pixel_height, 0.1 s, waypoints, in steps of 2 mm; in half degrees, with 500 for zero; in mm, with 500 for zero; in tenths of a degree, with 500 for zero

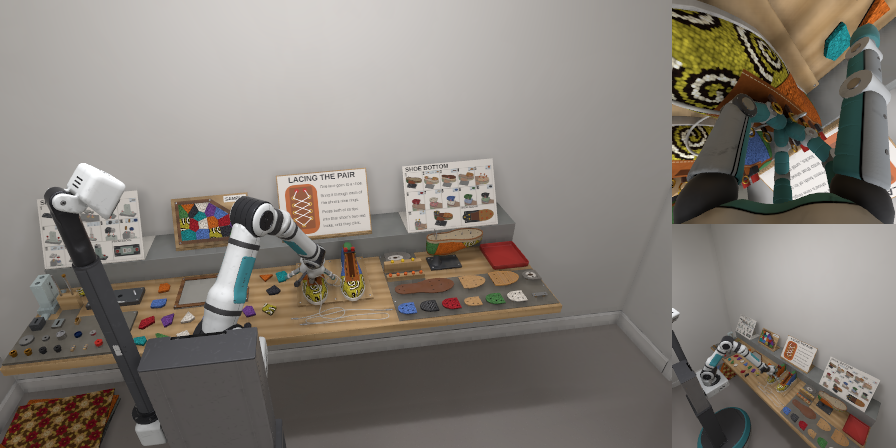R -156 1104 1428, -13 76 64, 4 -64 76, 1, tips 0 -9 133, 100 -32 140, 5 8 133, -6 3 133, -89 -29 145. Base. Camera 1203, -3 53 85, 100 5 0

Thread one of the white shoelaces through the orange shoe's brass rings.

R310269050502496502499t500504497i501500500m498496497r505498497l500500500 B500500500
